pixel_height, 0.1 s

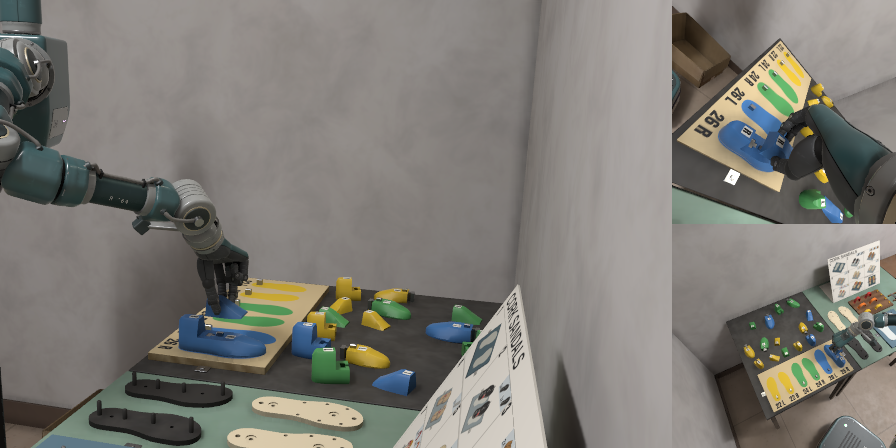R -195 403 1153, 14 99 -4, 22 1 98, 30, tips 15 23 124, 24 69 125, 6 68 125, -10 42 56, -22 42 51. Base. Camera 511, 1 21 98, 100 -4 0

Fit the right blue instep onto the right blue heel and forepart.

R215313086500500500485t502520495i499489497m500491497r500499501l500500500 B500500500
